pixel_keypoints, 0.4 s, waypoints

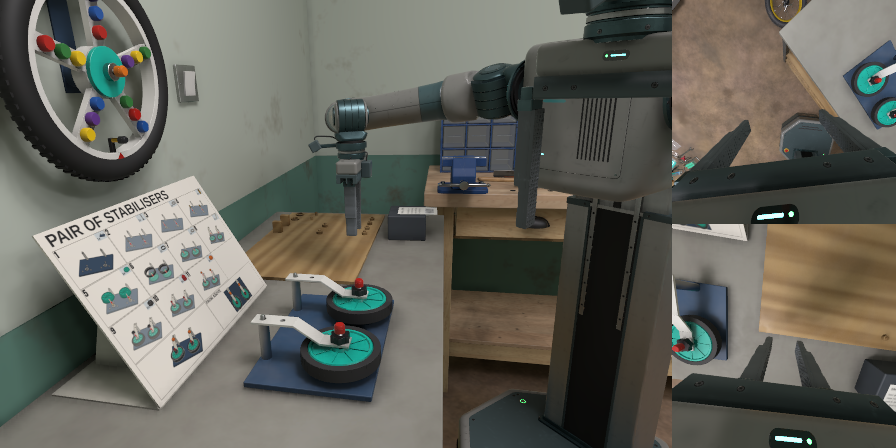R 43 7 1065, 4 96 29, 23 -29 93, 43. L 249 3 421, 4 96 29, -72 -17 67, 128. Base. Camera 442, -4 -95 -29

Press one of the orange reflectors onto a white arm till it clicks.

R513413636512483636517473629 L779306501684484501856525501 B500500500
